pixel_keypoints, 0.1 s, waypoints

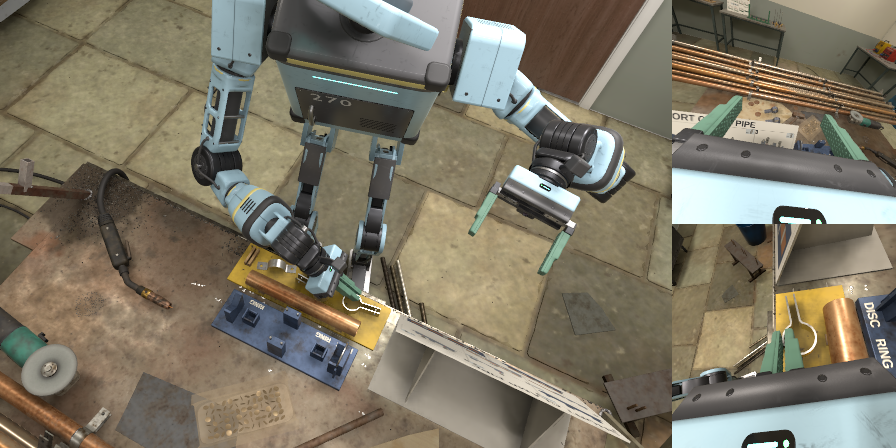R 43 162 1218, 65 58 49, -32 79 -52, 5. L 273 37 824, -54 82 -21, -84 -50 19, 110. Base. Camera 1148, 8 -52 -85

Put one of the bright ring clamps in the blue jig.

R483561500519597499516607502 L705442500634502500709565500 B500500500
